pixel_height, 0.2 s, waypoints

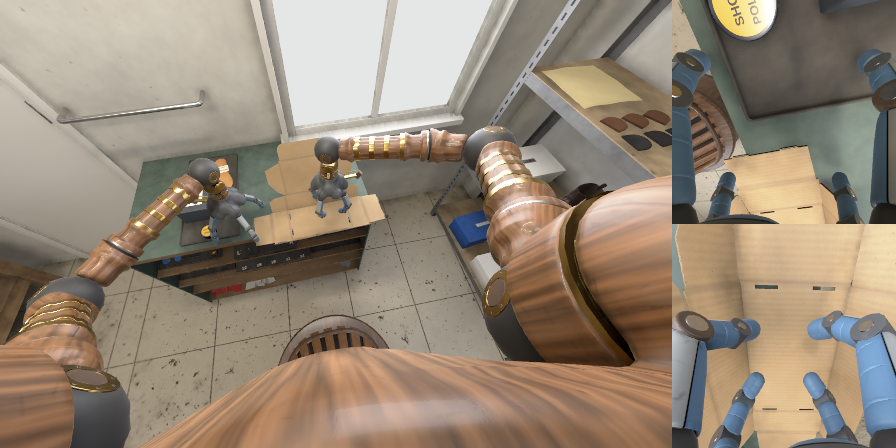R -22 771 530, 0 100 -1, -50 0 -87, 78, tips 0 -49 179, 48 0 179, 0 49 179, -49 0 179. L -386 802 470, 0 100 -1, -72 1 70, 195, tips 0 110 179, 110 0 179, 0 -110 179, -110 0 179. Base. Camera 840, 0 87 50, 100 0 0

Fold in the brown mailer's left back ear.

R329207041500500501500t500500501i500500500m500500500r500500501 L238220037500500500500t500499500i500500500m500500500r500500500 B500500500
